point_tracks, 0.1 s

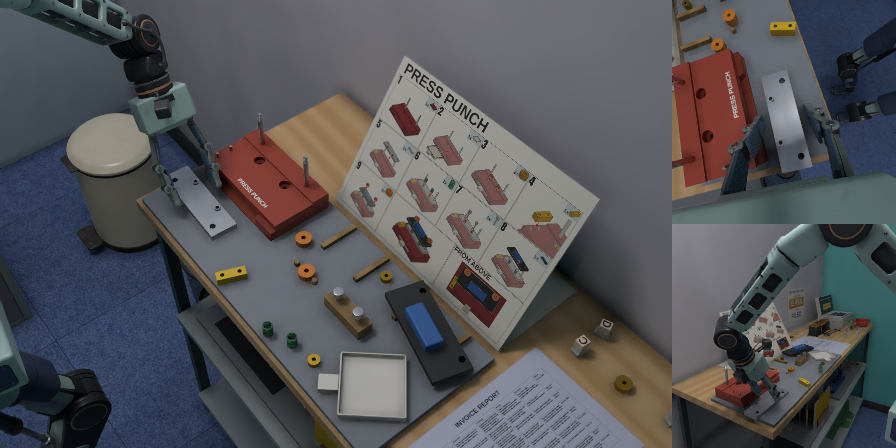R -258 -69 1448, 29 87 40, -81 44 -38, 68. Base. Camera 1117, 0 -64 -76
0: (168.4, 123.9, 1.400)
1: (214.1, 174.6, 1.464)
2: (171.3, 195.2, 1.431)
base: (0.000, 0.000, 0.000)

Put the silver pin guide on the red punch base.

0: (170.3, 129.8, 1.408)
1: (214.5, 180.4, 1.472)
2: (174.7, 199.9, 1.440)
